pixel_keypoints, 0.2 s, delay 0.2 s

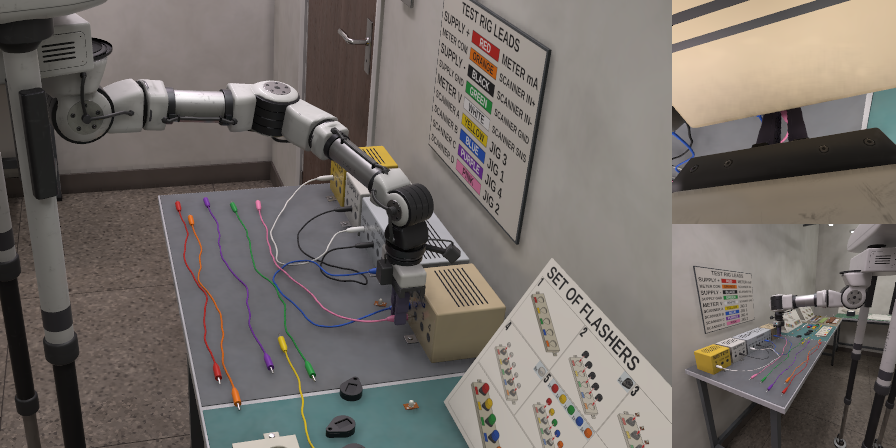R 113 165 1604, -5 88 47, 26 47 -85, 10. Base. Camera 946, 5 -88 -47

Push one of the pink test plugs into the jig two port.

R576548503569628500573637505 B500500500
